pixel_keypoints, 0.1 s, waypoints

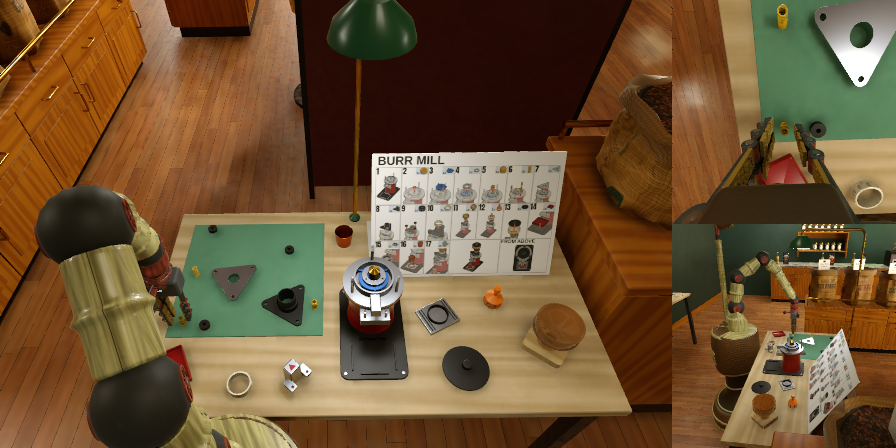R -413 238 1177, 1 67 74, 100 -2 0, 32. Base. Camera 1084, -1 -67 -75

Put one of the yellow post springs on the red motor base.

R331598505334635505354636505 B500499500
